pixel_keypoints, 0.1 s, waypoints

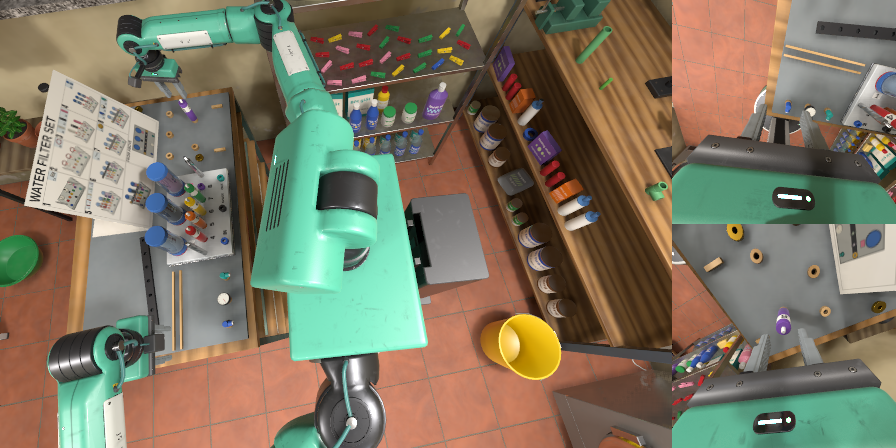R -524 -426 977, 2 30 95, -100 -7 4, 42. L -380 266 661, 2 32 95, -21 -93 31, 50. Base. Camera 1836, -1 -31 -95

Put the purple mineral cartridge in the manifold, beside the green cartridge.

R330284564 L292684500328653500329702500 B500500501
